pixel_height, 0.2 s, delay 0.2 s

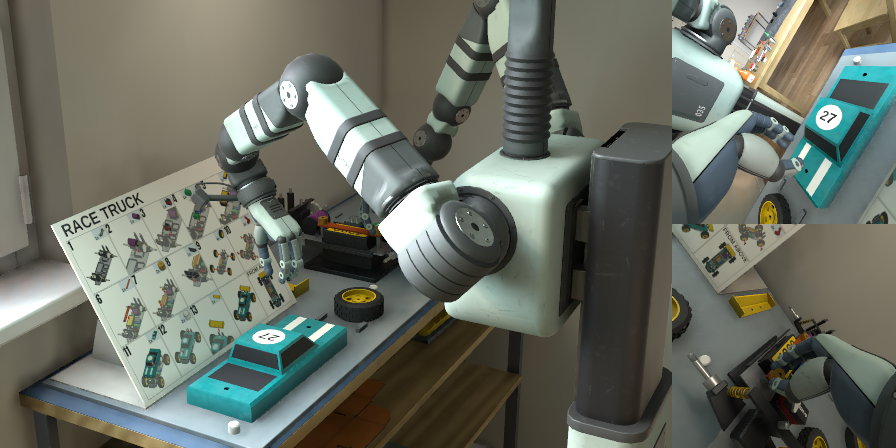R 72 663 1774, -1 100 0, -93 -1 37, 9, tips 9 28 103, 20 47 105, 5 52 105, -8 37 47. L -102 622 1471, 0 100 1, -72 -1 69, 24, tips 13 -21 104, 20 -57 106, 5 -57 106, -9 -34 55. Base. Camera 772, 0 35 94, 100 1 0

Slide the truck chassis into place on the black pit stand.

R377228108499527500491t511525489i498489495m500485493r500500500 L276271150500500500499t501500500i500499500m500500499r500500500 B500500500
